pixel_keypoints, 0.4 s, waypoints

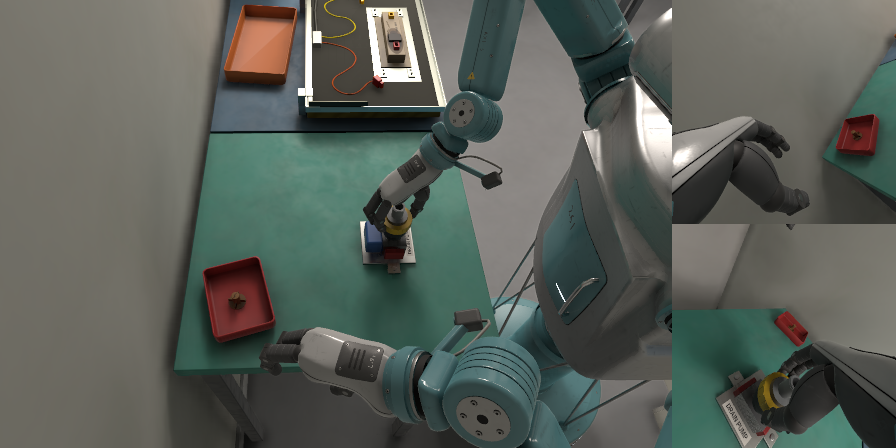R 107 -11 826, -2 55 84, -94 27 -21, 46, tips 15 15 125, 24 77 125, 6 76 125. L -31 171 531, -37 47 80, 88 44 14, 60, tips 15 -9 124, 24 -84 125, 6 -84 125. Base. Camera 767, 3 -55 -84

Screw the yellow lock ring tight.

R569426501571500484546481517t504543486i497477494m499477492 L513682501t500500500i500500500m500501500 B500500500
